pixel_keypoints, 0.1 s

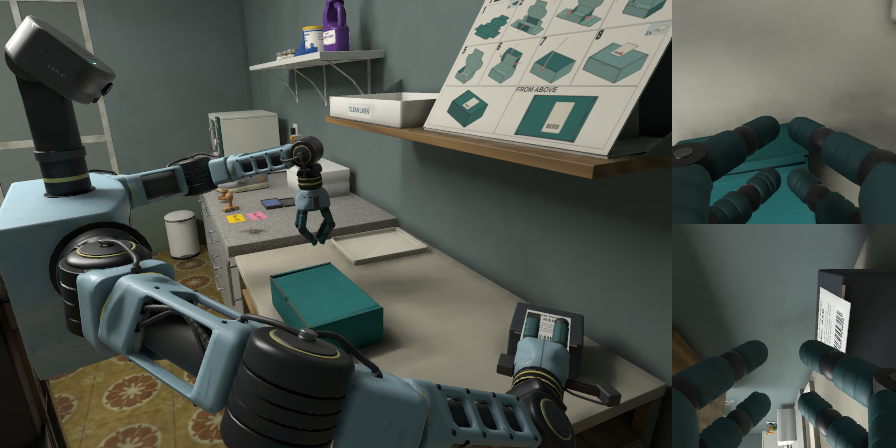R 328 174 661, 49 -27 83, 2 95 30, 18, tips 19 -17 131, 19 17 131, -19 17 131, -19 -17 131. L -51 34 1082, 8 93 35, 96 -17 23, 4, tips 18 10 131, 19 -10 131, -19 -10 131, -19 10 131. Base. Camera 1403, -4 -94 -33

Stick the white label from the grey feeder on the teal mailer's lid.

R697752549705669541702703542t500499500i500500500r500500501 L475451500483517499476519501t500500500i500500499m500500500r500500500 B500500500
